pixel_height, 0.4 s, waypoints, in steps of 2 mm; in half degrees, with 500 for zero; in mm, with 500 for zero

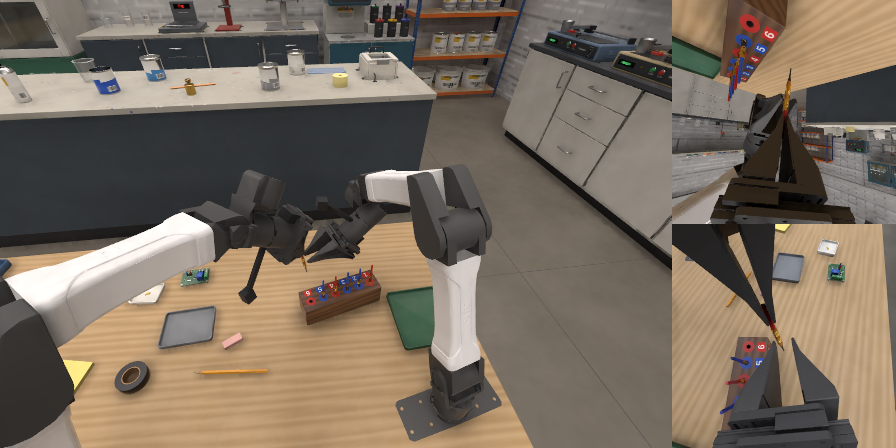R -62 522 485, -72 62 -32, -50 -14 86, 20. L -80 489 459, 49 65 58, -71 -8 70, 4. Camera 1503, 0 66 75, 100 0 0

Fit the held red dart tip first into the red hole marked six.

R307243496522512467505 L302267511488489499496
